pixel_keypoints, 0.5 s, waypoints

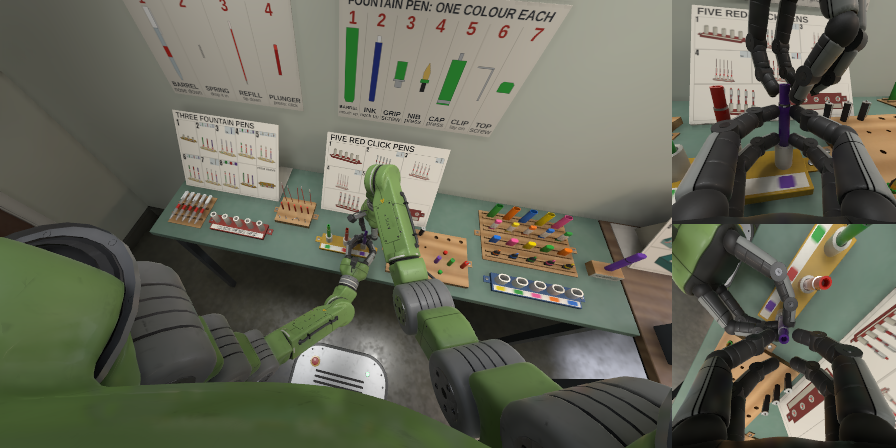R 118 21 850, 0 52 85, -42 -77 47, 18, tips 19 -17 147, 18 17 146, -18 14 145, -18 -14 145. L 99 58 882, 36 -79 50, 93 31 -19, 9, tips 19 12 146, 18 -12 146, -18 -12 146, -18 13 146. Base. Camera 838, 0 -52 -86

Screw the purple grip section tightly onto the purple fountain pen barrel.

R532474506536504516521504495t500500500i500501500m500502501r500497502 L516569499530524501525522499t500495498i500508496m500508497r500493497 B500500500
